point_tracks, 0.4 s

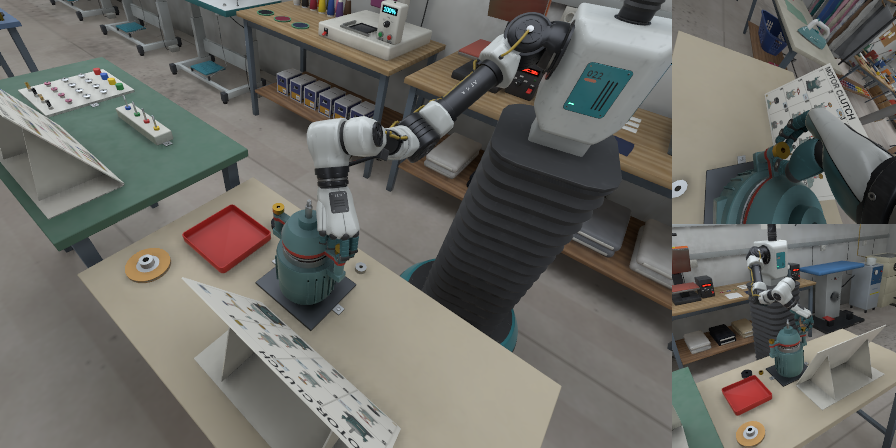R 12 52 711, -8 70 71, 24 71 -67, 19, tips 15 29 124, 24 62 126, 6 63 125, -10 43 56, -22 42 51. Base. Camera 770, 8 -70 -71
0: (346.7, 205.4, 0.625)
1: (338.4, 240.8, 0.724)
2: (343.1, 255.1, 0.698)
3: (0.015, 0.029, 0.124)
4: (0.024, 0.062, 0.126)
5: (0.006, 0.063, 0.125)
6: (-0.010, 0.043, 0.056)
7: (-0.022, 0.042, 0.051)
base: (0.000, 0.000, 0.000)

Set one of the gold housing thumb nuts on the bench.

0: (348.2, 199.2, 0.616)
1: (340.5, 238.7, 0.709)
2: (343.4, 247.3, 0.694)
3: (0.016, 0.047, 0.119)
4: (0.022, 0.051, 0.122)
5: (0.006, 0.056, 0.122)
6: (-0.010, 0.043, 0.055)
7: (-0.021, 0.042, 0.051)
